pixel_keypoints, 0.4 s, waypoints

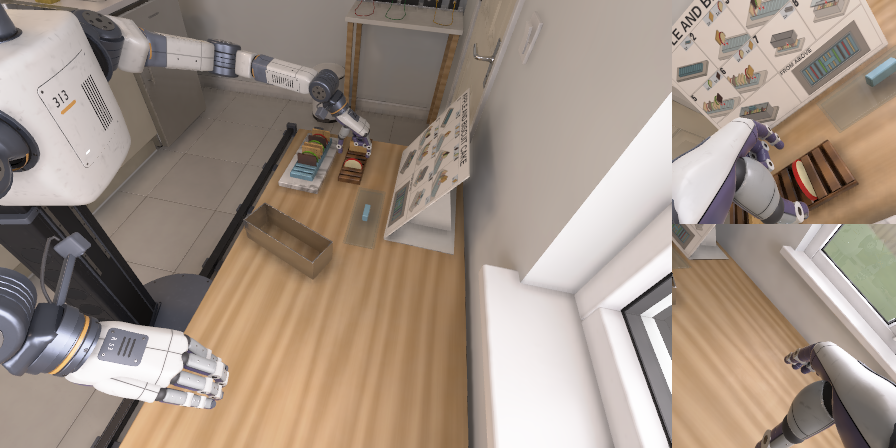R -215 201 460, -3 67 74, 100 -1 5, 96, tips 15 -12 123, 21 106 124, 4 106 125, -13 107 122, -28 104 102. L 58 -230 1094, -3 67 74, -97 -19 13, 50, tips 15 -2 124, 15 -91 125, 6 -43 74, -10 -40 66, -22 -39 60. Base. Camera 732, 3 -67 -74

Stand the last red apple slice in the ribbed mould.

R306664500 L519351515507397514527402514t500500500i500500500r500500500l500500500 B500500500
